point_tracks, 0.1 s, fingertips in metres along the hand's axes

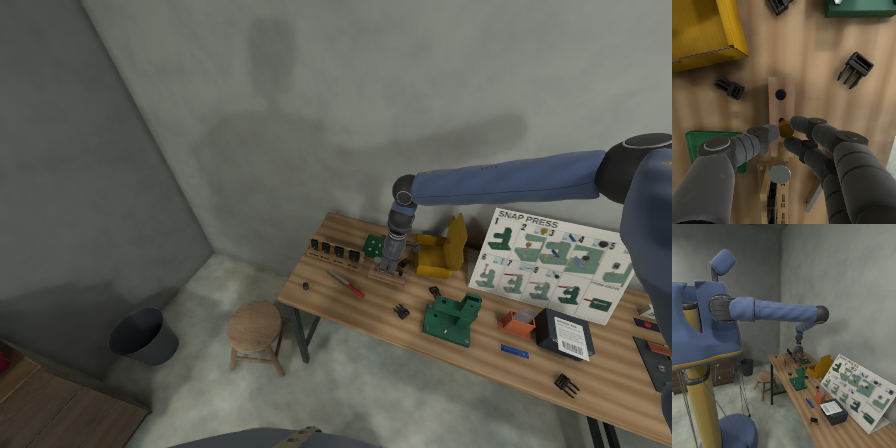R 202 160 968, 1 70 72, -41 66 -63, 9, tips 0 -17 176, 15 17 178, -15 11 178. Base. Camera 883, 0 -71 -70
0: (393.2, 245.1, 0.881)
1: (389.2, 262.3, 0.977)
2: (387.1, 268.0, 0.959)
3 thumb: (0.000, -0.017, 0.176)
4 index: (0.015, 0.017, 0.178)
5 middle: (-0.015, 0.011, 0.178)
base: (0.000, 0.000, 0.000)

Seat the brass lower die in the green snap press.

0: (394.5, 248.5, 0.865)
1: (390.4, 265.4, 0.960)
2: (387.7, 269.0, 0.950)
3 thumb: (0.000, -0.013, 0.175)
4 index: (0.015, 0.012, 0.177)
5 middle: (-0.015, 0.010, 0.176)
